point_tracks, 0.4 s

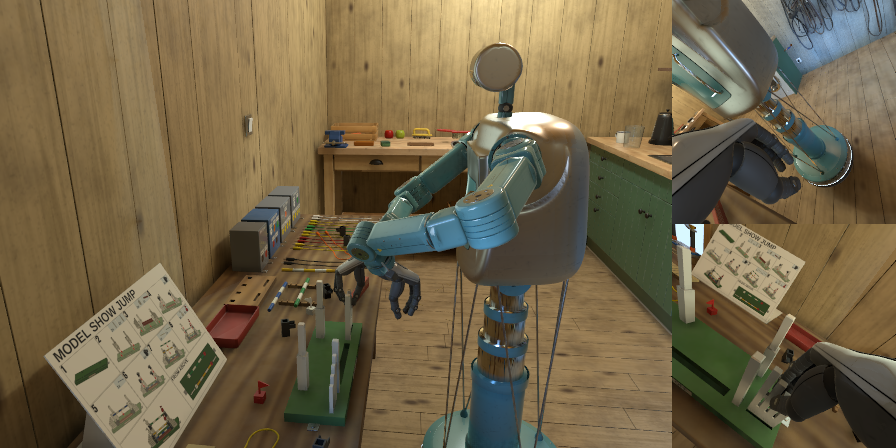R 37 208 1388, -1 100 7, -99 -1 10, 3, tips 14 37 124, 21 55 125, 4 54 125. L 161 207 1209, 2 95 30, -80 19 -57, 19, tips 15 -30 124, 21 -64 126, 4 -64 126. Base. Camera 725, -1 -95 -30
0: (348.8, 255.6, 1.380)
1: (352.6, 299.5, 1.387)
2: (344.3, 299.3, 1.390)
3: (0.014, 0.037, 0.124)
4: (0.021, 0.055, 0.125)
5: (0.004, 0.054, 0.125)
10: (404.0, 263.4, 1.173)
11: (396.8, 312.9, 1.198)
12: (408.6, 308.2, 1.219)
13: (0.015, -0.030, 0.124)
14: (0.021, -0.064, 0.126)
15: (0.004, -0.064, 0.126)
base: (0.000, 0.000, 0.000)

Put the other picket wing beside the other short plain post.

0: (348.9, 258.4, 1.382)
1: (352.3, 302.2, 1.389)
2: (345.0, 302.0, 1.391)
3: (0.016, 0.055, 0.118)
4: (0.020, 0.043, 0.120)
5: (0.004, 0.048, 0.122)
10: (404.0, 263.4, 1.172)
11: (396.9, 312.9, 1.198)
12: (408.6, 308.2, 1.219)
14: (0.021, -0.063, 0.126)
15: (0.004, -0.064, 0.125)
